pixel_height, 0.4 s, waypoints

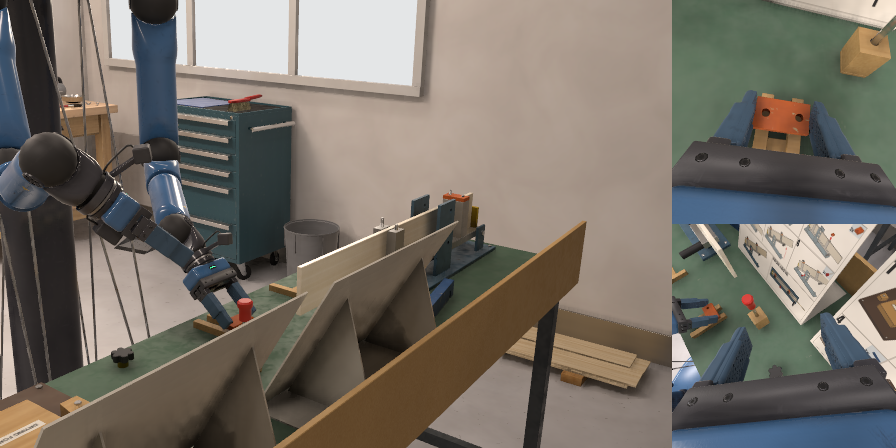R -237 351 1040, 69 66 31, 47 -7 -88, 80. L -180 590 1337, 63 64 -43, -56 0 -83, 61. Base. Camera 634, 1 28 96, 100 -3 0

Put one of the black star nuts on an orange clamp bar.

R170262256436454496484 L244286093501486509490 B500500500
